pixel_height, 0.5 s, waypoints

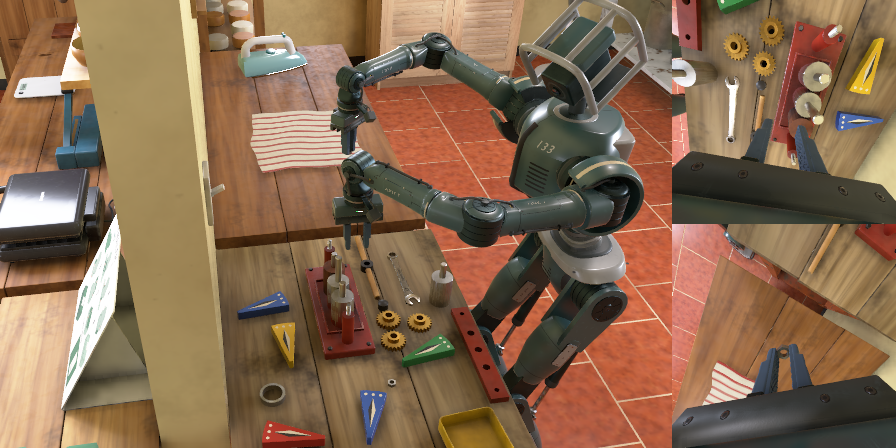R 44 1049 1831, -1 100 0, -61 0 -79, 16. L 58 1071 1420, 1 100 -1, -98 0 -17, 33. Base. Camera 1269, 0 58 81, 100 -1 0

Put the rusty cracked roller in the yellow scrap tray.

R348147219499500500484 L333254138499499500500 B499500500
